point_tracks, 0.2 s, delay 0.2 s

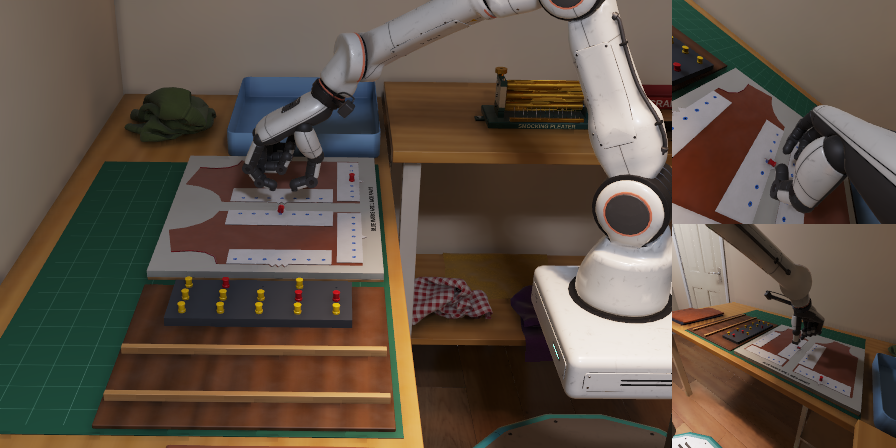R -99 -64 1708, -1 88 47, -100 -4 4, 9, tips 24 45 155, 25 88 157, 9 62 105, -14 57 94, -30 55 85. Base. Camera 785, 1 -89 -46
0: (281.9, 130.4, 1.651)
1: (290.4, 189.6, 1.707)
2: (275.2, 189.0, 1.708)
3: (0.024, 0.045, 0.155)
4: (0.025, 0.088, 0.157)
5: (0.009, 0.062, 0.105)
6: (-0.014, 0.057, 0.094)
7: (-0.030, 0.055, 0.085)
base: (0.000, 0.000, 0.000)

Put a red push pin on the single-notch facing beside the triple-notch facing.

0: (282.0, 135.2, 1.655)
1: (290.8, 194.5, 1.709)
2: (275.4, 194.0, 1.711)
4: (0.025, 0.089, 0.157)
5: (0.009, 0.062, 0.106)
6: (-0.014, 0.057, 0.093)
